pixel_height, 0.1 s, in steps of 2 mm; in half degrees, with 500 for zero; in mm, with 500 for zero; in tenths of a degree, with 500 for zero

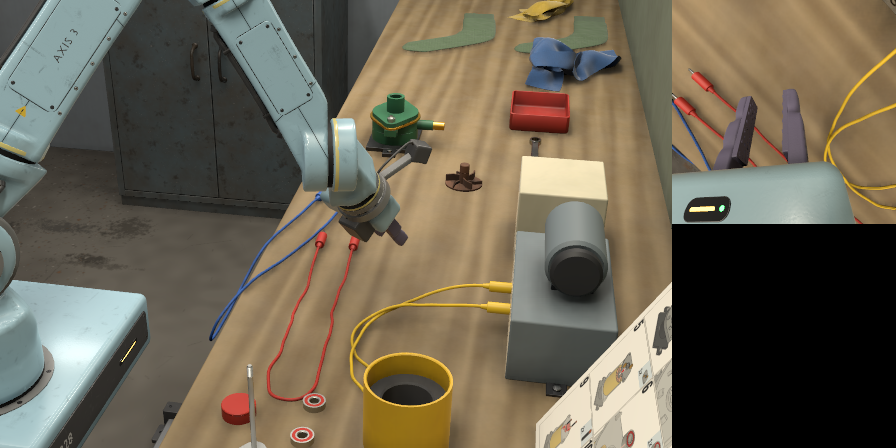R 78 605 1110, 46 78 42, 69 -1 -73, 26. Base. Camera 1551, 0 47 88, 100 0 0

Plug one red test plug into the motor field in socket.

R383227473502482499500 B500500500
